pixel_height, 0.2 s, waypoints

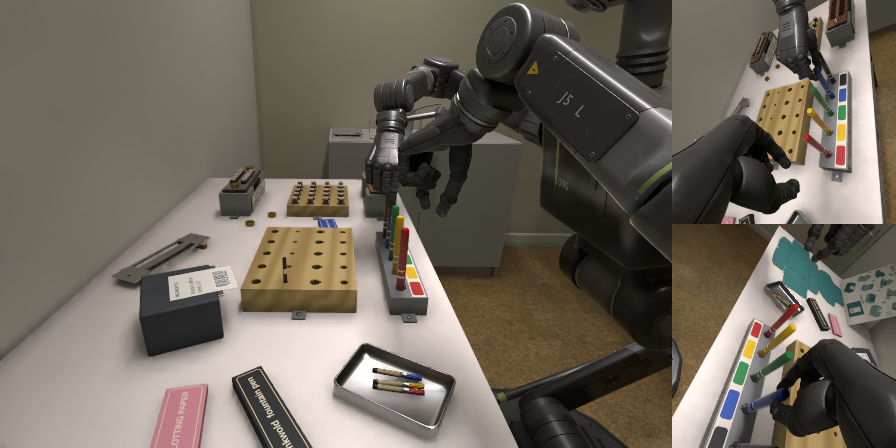R 118 258 746, 0 100 1, -21 1 -98, 2, tips 14 35 124, 16 59 125, 7 44 67, -10 40 59, -21 40 54. L 140 179 507, 0 100 0, 57 0 -82, 6, tips 15 -32 125, 15 -61 125, 7 -44 75, -9 -41 66, -21 -39 60. Base. Camera 402, 0 39 92, 100 -1 0

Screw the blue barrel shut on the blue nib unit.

R391200143499539500498t501507498i501493498m500500498r500501498l500501499 L432202223500500500500t500500500i500500500m499500499r500500500l500500500 B500500500
